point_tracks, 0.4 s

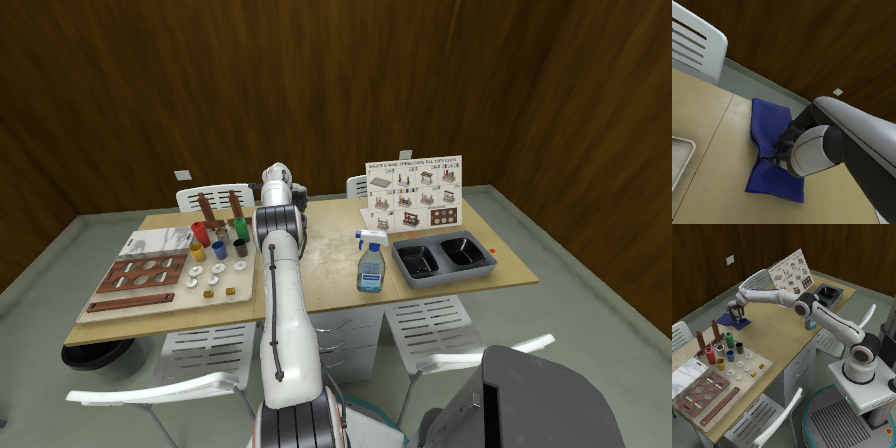R -210 -51 1198, 0 77 63, 14 -63 77, 0, tips 21 54 177, 30 76 179, 6 75 178, -18 70 173, -39 73 155. Base. Head -68 39. Camera 754, 0 -77 -64
0: (285.7, 189.2, 1.122)
1: (288.1, 213.1, 1.190)
2: (289.4, 210.4, 1.205)
3: (0.021, 0.054, 0.177)
4: (0.030, 0.076, 0.179)
5: (0.006, 0.075, 0.178)
6: (-0.018, 0.070, 0.173)
7: (-0.039, 0.073, 0.155)
base: (0.000, 0.000, 0.000)
head: (-1.194, 0.689)

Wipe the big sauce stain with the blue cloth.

0: (285.7, 188.7, 1.120)
1: (288.2, 212.7, 1.189)
2: (289.4, 210.1, 1.204)
3: (0.022, 0.055, 0.175)
4: (0.030, 0.081, 0.178)
5: (0.006, 0.083, 0.178)
6: (-0.018, 0.086, 0.174)
7: (-0.040, 0.084, 0.155)
head: (-1.192, 0.689)
